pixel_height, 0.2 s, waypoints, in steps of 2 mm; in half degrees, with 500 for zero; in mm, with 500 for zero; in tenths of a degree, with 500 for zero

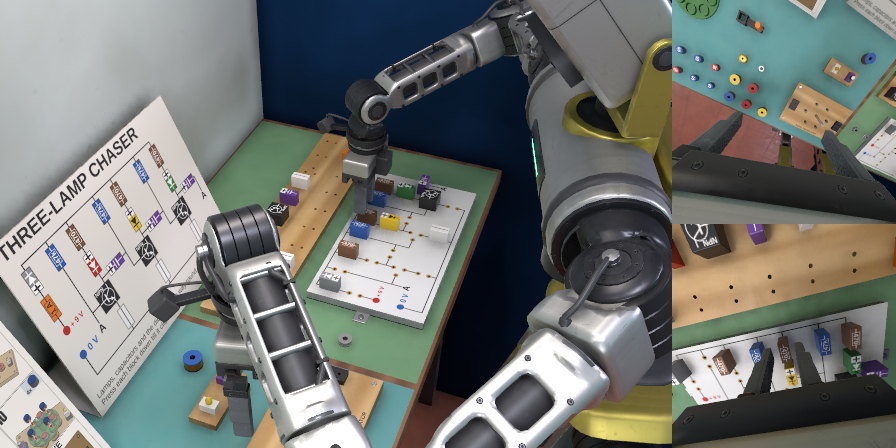R 56 881 1132, -1 100 0, 36 0 93, 30. L -87 697 565, 0 100 0, 12 0 99, 110. Base. Camera 1704, 0 64 77, 100 -1 0

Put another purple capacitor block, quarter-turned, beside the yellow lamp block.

R344195412500500500500 L253381503
